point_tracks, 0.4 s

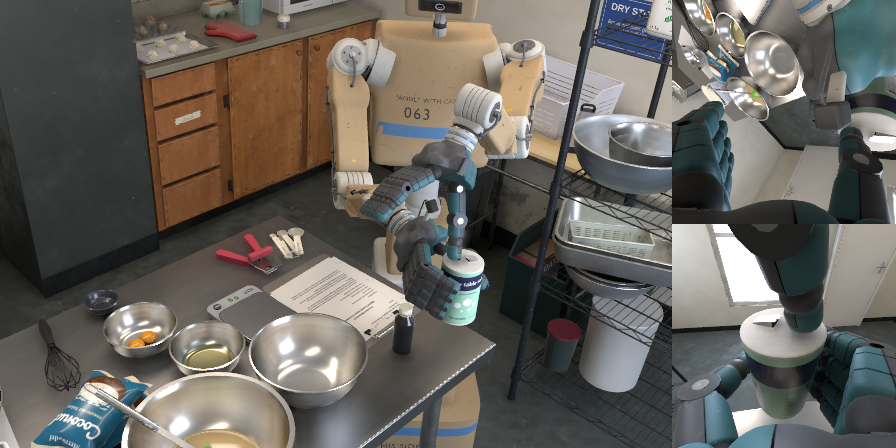R 252 131 1519, 56 68 -48, -80 29 -52, 73, tips 0 -52 180, 43 47 183, 14 47 183, -14 47 183, -43 47 183. L 156 7 1446, -45 89 -1, 85 43 31, 156, tips 0 96 180, 43 -93 183, 14 -93 183, -14 -93 183, -43 -93 183. Camera 1113, 3 -85 -53
0: (422.6, 246.5, 1.576)
1: (474.7, 279.9, 1.543)
2: (442.1, 295.1, 1.494)
3: (0.000, -0.052, 0.180)
4: (0.043, 0.047, 0.183)
5: (0.014, 0.047, 0.183)
6: (-0.014, 0.047, 0.183)
7: (-0.043, 0.047, 0.183)
10: (443.3, 171.6, 1.447)
11: (451.8, 245.8, 1.474)
12: (377.9, 206.8, 1.419)
13: (0.000, 0.096, 0.180)
14: (0.043, -0.093, 0.183)
15: (0.014, -0.093, 0.183)
16: (-0.014, -0.093, 0.183)
17: (-0.043, -0.093, 0.183)

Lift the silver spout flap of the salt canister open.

0: (422.8, 245.9, 1.575)
1: (472.2, 280.5, 1.538)
2: (445.3, 293.0, 1.498)
3: (0.000, -0.030, 0.176)
4: (0.043, 0.038, 0.182)
5: (0.014, 0.038, 0.182)
6: (-0.014, 0.037, 0.182)
7: (-0.043, 0.037, 0.182)
10: (442.9, 174.9, 1.451)
11: (451.2, 248.8, 1.478)
12: (377.5, 210.1, 1.423)
13: (0.000, 0.097, 0.180)
14: (0.043, -0.094, 0.183)
15: (0.014, -0.094, 0.183)
16: (-0.014, -0.094, 0.183)
17: (-0.043, -0.094, 0.183)
